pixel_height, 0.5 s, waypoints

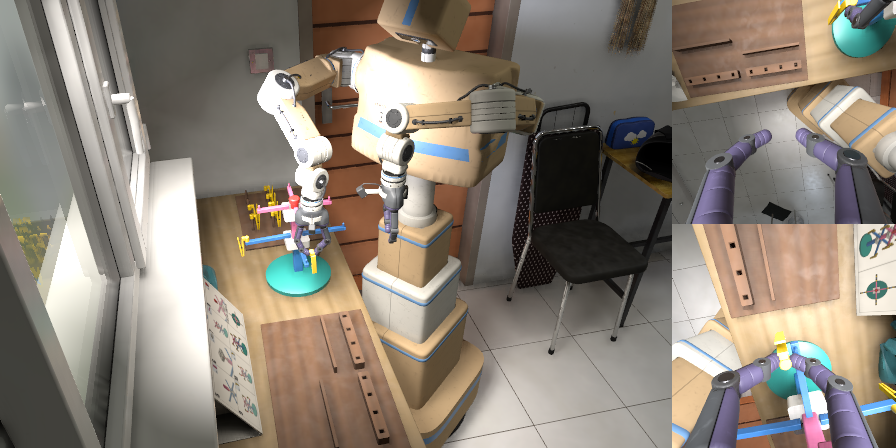R -74 970 1278, -3 100 -3, -100 -3 0, 6, tips 0 -10 145, 0 12 146. L 130 828 1166, -1 100 0, -11 0 99, 27, tips 0 22 146, 0 -22 147. Base. Camera 1177, 0 57 82, 100 1 0

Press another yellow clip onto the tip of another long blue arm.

R308252203499500502494t500528483i500456467 L389232349500500500501t500500500i500500500 B500500500
